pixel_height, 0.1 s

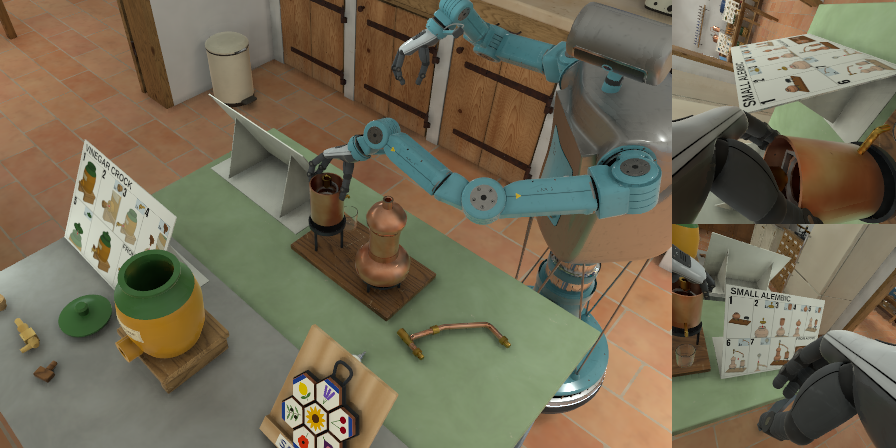R 209 834 1410, -2 96 -26, -100 -1 5, 28, tips 15 25 124, 22 69 125, 4 68 125. L -19 961 1102, -31 90 -32, 73 1 -68, 85, tips 16 2 125, 21 -100 126, 5 -96 126. Base. Camera 1184, 0 71 71, 100 0 0

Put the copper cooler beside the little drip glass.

R410079350500500500501t500500500m500500500 L327187217500500500485t499476501i498510502m499511499 B500500500
